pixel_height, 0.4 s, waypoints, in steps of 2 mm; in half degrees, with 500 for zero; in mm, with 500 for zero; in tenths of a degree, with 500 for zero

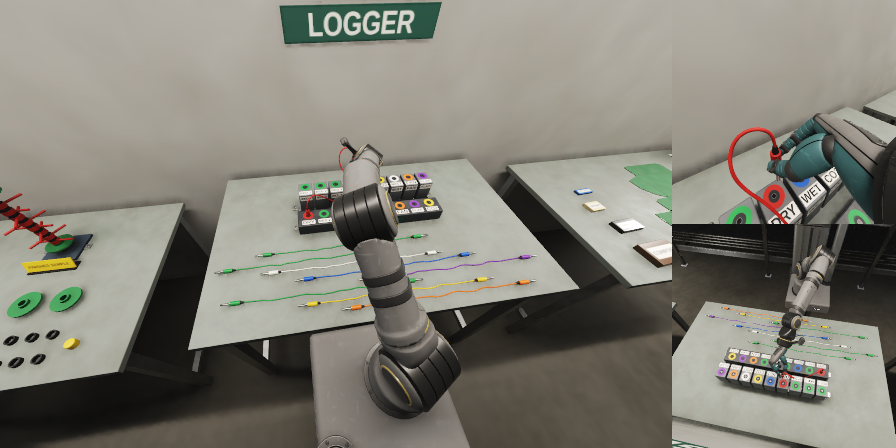R 66 487 700, -48 72 50, 72 -1 70, 3, tips 13 28 105, 13 49 107, 6 38 53. Base. Camera 1545, 0 77 64, 100 0 0

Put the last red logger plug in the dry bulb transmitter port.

R351165514501501502497t501508498i502490497m500499501 B500500500
